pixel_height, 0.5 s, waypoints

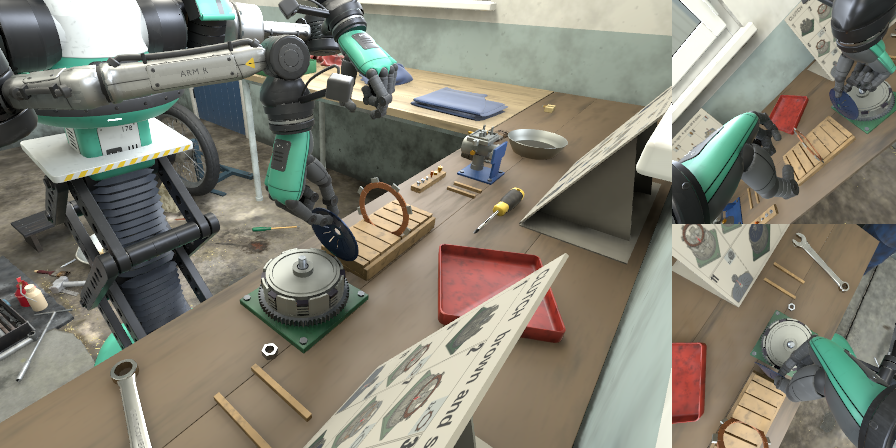R -10 300 497, 52 80 31, -54 59 -60, 0, tips 17 42 123, 16 54 124, 7 45 63, -10 43 56, -22 42 51. L 47 210 673, 1 100 -2, -62 2 79, 25, tips 16 -19 107, 16 -75 108, 6 -43 74, -10 -40 66, -21 -39 60. Base. Camera 436, 0 54 84, 100 0 0

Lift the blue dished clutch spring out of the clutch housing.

R302185201506497500500t501506498i501494498m500500501r500500500l500499500 L362116226500500500501t500500500i500500501m500500500r500500500l499500499 B500500500
